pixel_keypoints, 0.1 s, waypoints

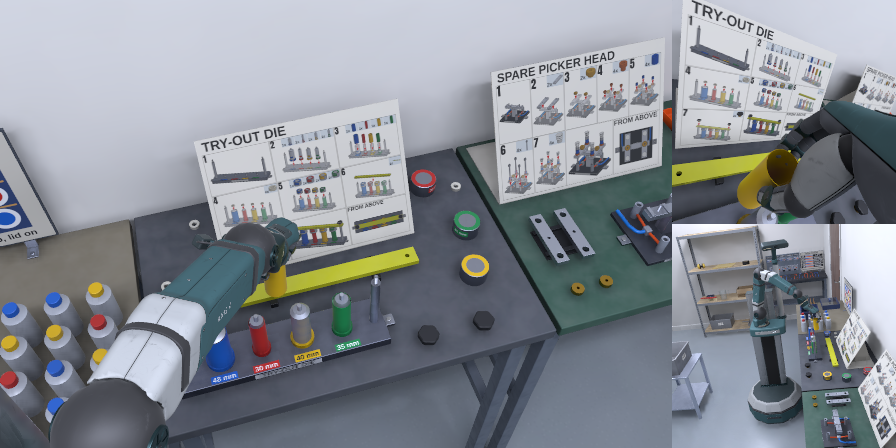R -107 66 1146, -14 56 82, 47 -69 55, 35, tips 15 21 124, 21 71 125, 4 71 125. Base. Camera 1166, -1 -63 -77

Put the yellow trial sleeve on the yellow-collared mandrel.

R462522498449590502463566494t501511498i500493499m500498499 B499500500
